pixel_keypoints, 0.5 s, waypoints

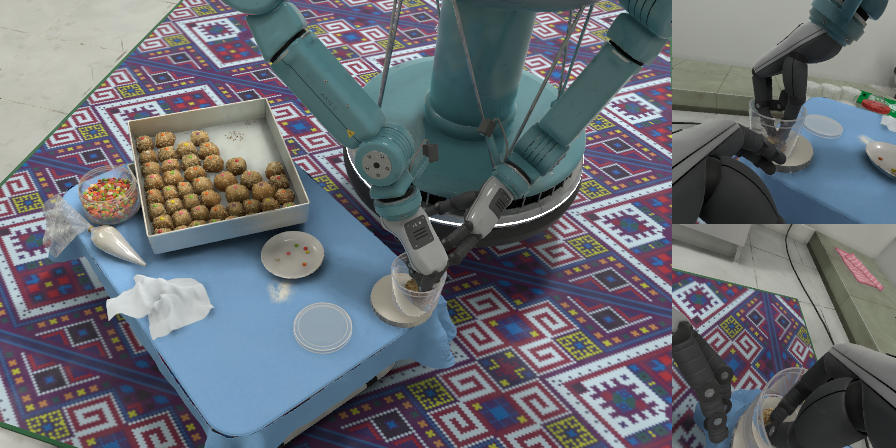R 125 79 1042, -3 51 86, 50 75 -43, 0, tips 15 39 125, 16 57 126, 7 44 71. L 156 16 1119, -78 36 52, 12 -72 69, 92, tips 15 6 125, 21 -101 125, 4 -100 125. Camera 851, 2 -70 -72

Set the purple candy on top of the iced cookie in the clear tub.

R592517500t500497500i500502500m500500500 L659472500595479499593549502t500500500i500501500m500500500
